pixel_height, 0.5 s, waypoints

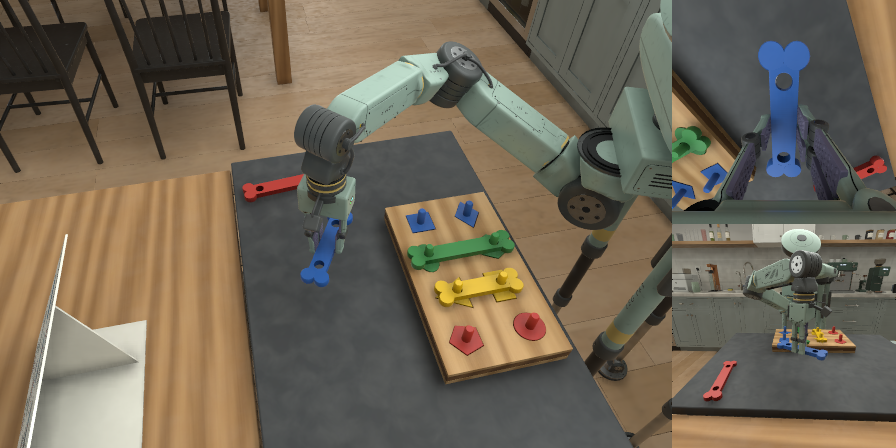R -24 714 586, -1 100 0, -95 -1 30, 30. Base. Camera 822, -1 75 66, 100 1 0

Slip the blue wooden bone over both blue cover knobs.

R396214108500567499490 B500500500
